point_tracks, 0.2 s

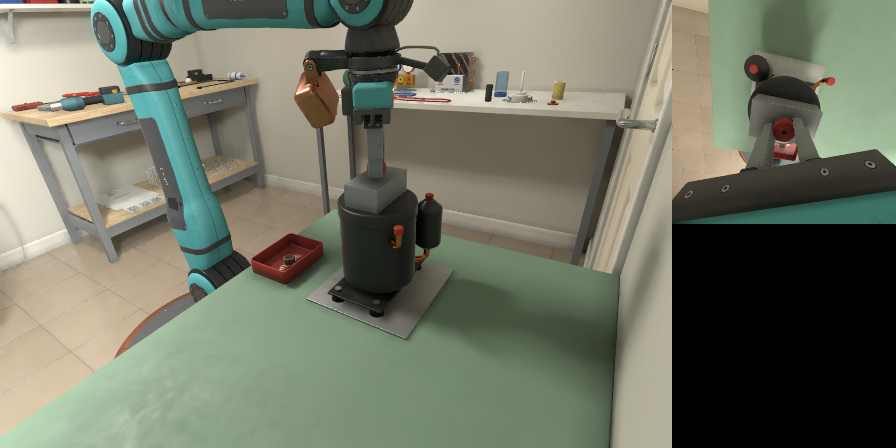R 61 -88 567, 7 88 46, -17 47 -87, 26. Camera 407, -7 -88 -46
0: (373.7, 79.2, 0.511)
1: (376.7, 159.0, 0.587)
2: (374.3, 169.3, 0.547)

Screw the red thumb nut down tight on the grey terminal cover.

0: (373.6, 79.3, 0.511)
1: (376.2, 160.3, 0.582)
2: (374.4, 168.0, 0.552)
